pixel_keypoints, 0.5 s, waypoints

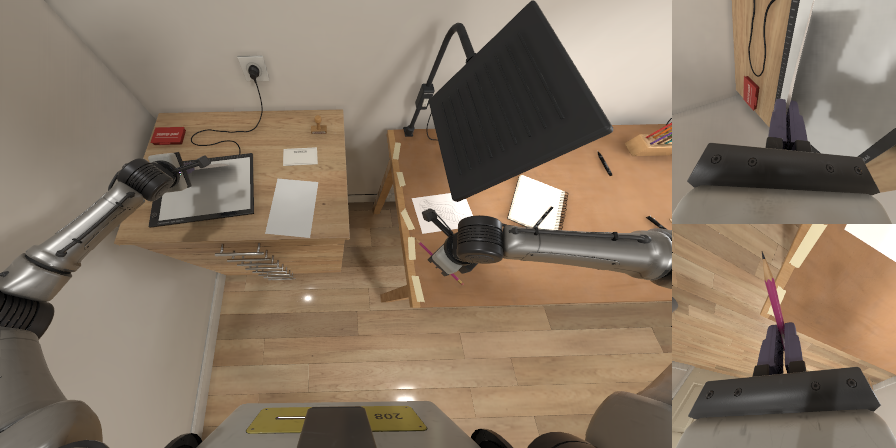R 269 93 583, 0 36 93, 76 -61 24, 7. L -447 -167 666, -11 -39 91, 10 91 40, 2. Base. Camera 782, 0 -36 -93

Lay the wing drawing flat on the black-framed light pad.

R626534500599556501604549498 L342477585363458566361452571
